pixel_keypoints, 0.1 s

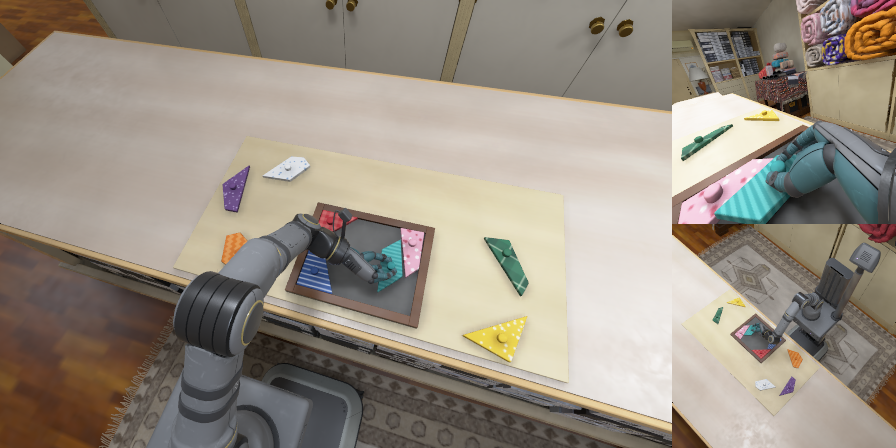R 125 96 732, 83 0 55, 32 82 -48, 6, tips 13 26 104, 13 53 105, 5 37 55. Base. Camera 1642, -7 -47 -88

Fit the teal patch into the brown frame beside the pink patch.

R512569507552556504555567509t500505499i500495499m500500500
